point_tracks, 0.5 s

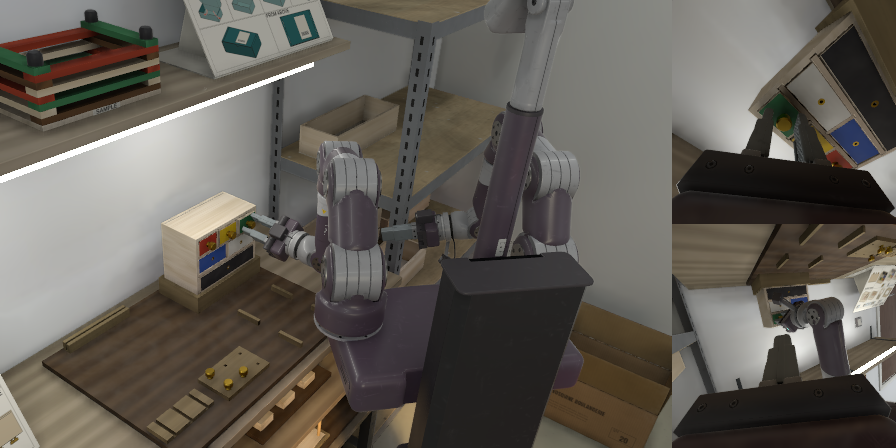R 123 25 1604, -98 13 13, -5 50 -87, 0. L -206 3 1636, -83 -34 44, -49 83 -28, 30. Base. Camera 1042, 8 -86 -51
0: (435.5, 227.1, 1.588)
1: (385.8, 231.2, 1.612)
2: (385.9, 235.4, 1.595)
10: (290.6, 241.1, 1.584)
11: (246.3, 232.4, 1.629)
12: (257.0, 215.7, 1.643)
base: (0.000, 0.000, 0.000)

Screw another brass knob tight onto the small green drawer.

0: (435.5, 227.0, 1.588)
1: (385.8, 231.1, 1.612)
2: (385.9, 235.4, 1.595)
10: (290.8, 241.1, 1.584)
11: (252.7, 231.8, 1.653)
12: (250.8, 216.0, 1.621)
